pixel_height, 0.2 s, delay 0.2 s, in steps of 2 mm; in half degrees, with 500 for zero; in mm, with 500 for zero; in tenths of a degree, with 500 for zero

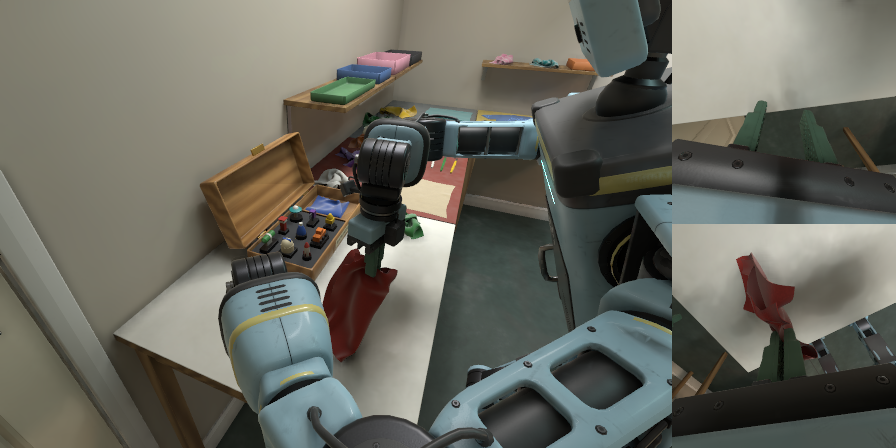R 80 404 472, 0 100 -1, 64 1 77, 3. L -97 527 340, 0 100 -1, 73 0 -69, 40. Base. Camera 1374, 1 55 84, 100 -3 0

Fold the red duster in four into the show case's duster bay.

R371223516501492501502 L271368424500500500500 B500500500
